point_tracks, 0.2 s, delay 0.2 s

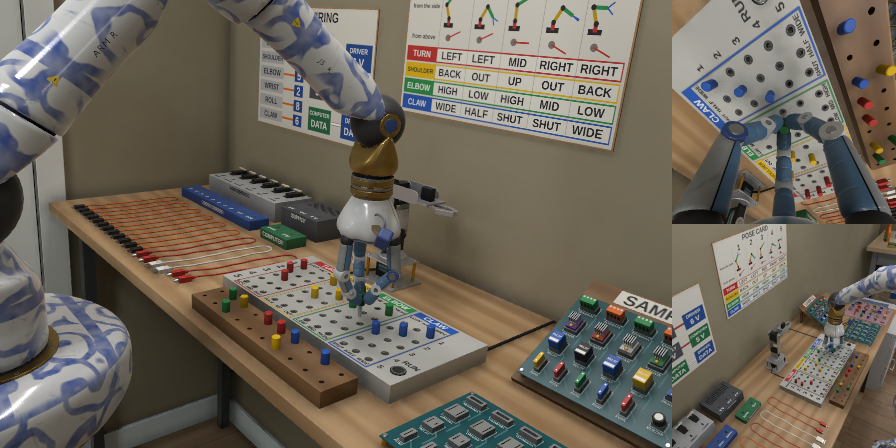R 39 102 911, -7 95 29, -93 -16 32, 7, tips 0 -10 146, 10 5 146, -11 6 146. Base. Camera 415, 7 -95 -29
0: (368.4, 214.3, 0.877)
1: (370.1, 294.8, 0.907)
2: (352.9, 291.1, 0.916)
3: (0.000, -0.010, 0.146)
4: (0.010, 0.005, 0.146)
5: (-0.011, 0.006, 0.146)
base: (0.000, 0.000, 0.000)

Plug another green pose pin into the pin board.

0: (368.2, 220.6, 0.883)
1: (368.1, 299.7, 0.916)
2: (355.3, 296.9, 0.922)
3: (0.000, 0.001, 0.140)
4: (-0.006, -0.003, 0.136)
5: (0.005, -0.003, 0.136)
